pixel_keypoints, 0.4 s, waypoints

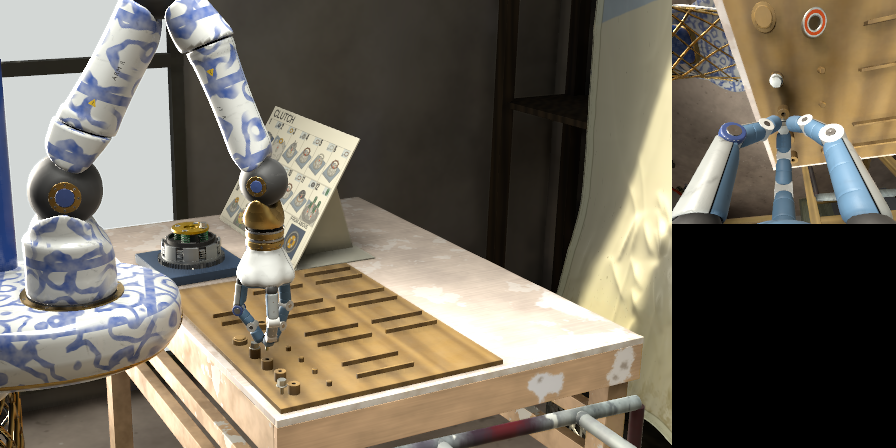R -110 176 1655, 0 96 29, 97 6 -22, 8, tips 0 -12 146, 9 6 147, -11 6 146. Base. Camera 708, 1 -96 -29

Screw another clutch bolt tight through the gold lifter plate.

R406488571402589566414587572t500506497i492495495m508496496 B500500500
